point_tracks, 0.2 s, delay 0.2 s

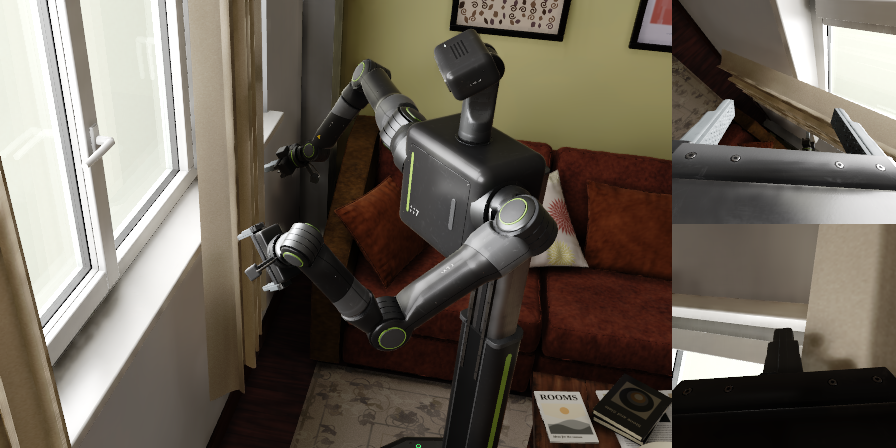R -220 -181 2416, -77 21 61, -34 66 -66, 0. L -169 79 1589, -50 19 84, -44 -90 -5, 110. Camera 2224, 4 -84 -54
0: (294.1, 157.3, 2.343)
1: (268.0, 165.1, 2.422)
2: (265.5, 168.9, 2.409)
10: (280.4, 251.3, 1.488)
11: (241.9, 232.8, 1.586)
12: (269.0, 287.7, 1.593)

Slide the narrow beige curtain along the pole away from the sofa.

0: (286.5, 169.1, 2.264)
1: (259.2, 178.9, 2.340)
2: (256.7, 182.9, 2.326)
10: (280.3, 252.0, 1.487)
11: (241.8, 233.4, 1.584)
12: (268.9, 288.3, 1.592)
